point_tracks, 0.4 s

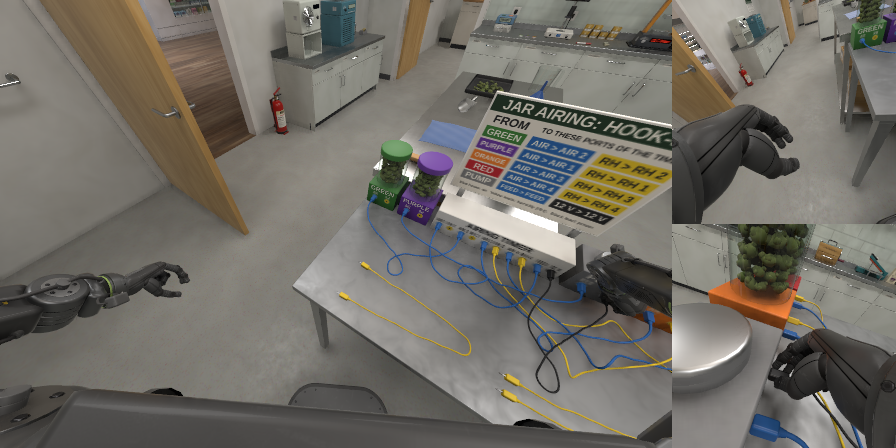R 757 205 623, 27 35 90, 75 51 -42, 8, tips 9 31 103, 21 50 106, 3 52 104, -9 36 47, -19 35 43. L -380 152 546, 38 59 72, 2 77 -64, 21, tips 12 -22 105, 20 -56 106, 5 -56 105, -8 -34 56, -18 -33 50. Base. Head 4 50. Camera 657, 0 -64 -77
0: (650.4, 293.7, 0.515)
1: (601.1, 293.5, 0.628)
2: (613.7, 299.9, 0.617)
3: (0.009, 0.031, 0.103)
4: (0.021, 0.050, 0.106)
5: (0.003, 0.052, 0.104)
6: (-0.009, 0.036, 0.047)
7: (-0.019, 0.035, 0.043)
10: (127.8, 262.8, 0.460)
11: (175.2, 293.7, 0.533)
12: (182.4, 277.7, 0.559)
13: (0.012, -0.022, 0.105)
14: (0.020, -0.056, 0.106)
15: (0.005, -0.056, 0.105)
16: (-0.008, -0.034, 0.056)
17: (-0.018, -0.033, 0.050)
base: (0.000, 0.000, 0.000)
head: (0.068, 0.873)

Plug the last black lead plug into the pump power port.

0: (661.7, 294.1, 0.493)
1: (606.8, 292.9, 0.608)
2: (622.7, 300.9, 0.595)
3: (0.009, 0.027, 0.104)
4: (0.021, 0.054, 0.106)
5: (0.005, 0.055, 0.105)
6: (-0.009, 0.036, 0.046)
7: (-0.018, 0.035, 0.043)
10: (129.7, 261.5, 0.462)
11: (176.5, 292.5, 0.535)
12: (183.7, 276.7, 0.561)
14: (0.019, -0.056, 0.106)
16: (-0.008, -0.034, 0.055)
17: (-0.017, -0.033, 0.049)
base: (0.000, 0.000, 0.001)
